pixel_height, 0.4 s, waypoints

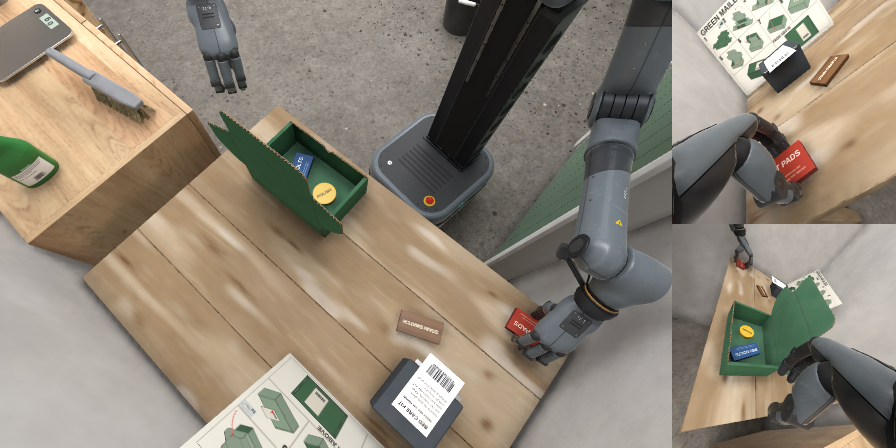R -216 546 520, -7 100 0, 25 1 -97, 40, tips 17 19 123, 26 75 125, 6 75 125, -15 75 121. L 377 738 35, 0 100 0, 62 0 78, 47, tips 17 -13 124, 26 -76 125, 6 -76 125, -15 -75 121. Base. Camera 754, -2 94 34, 100 2 0

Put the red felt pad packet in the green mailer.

R234073208500500500499t500500500i500500500m500500500r500501500 L530327027500500500483t501479497i499512498m500507499r500503499 B500500500
